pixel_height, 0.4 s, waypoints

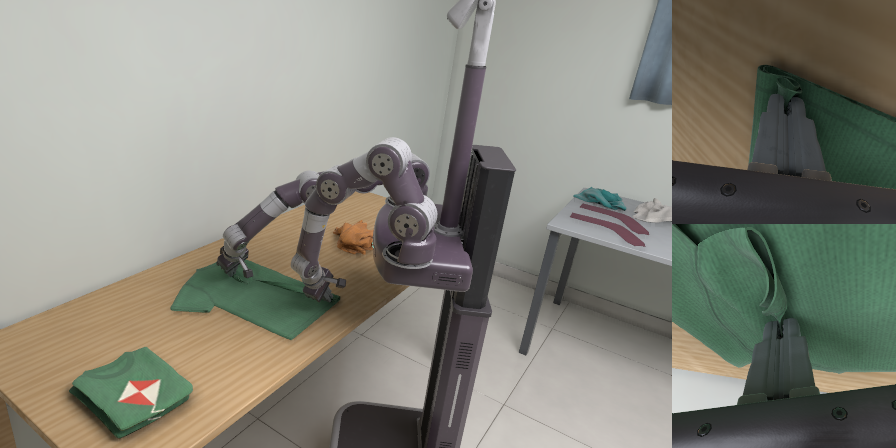R -295 889 1544, -18 83 52, -63 31 -71, 3. L 35 895 1431, 33 79 52, -42 62 -67, 4. Base. Camera 920, 3 41 91, 100 -7 0

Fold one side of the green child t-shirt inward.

R231269032500500500515 L327295026500500500510 B500500500
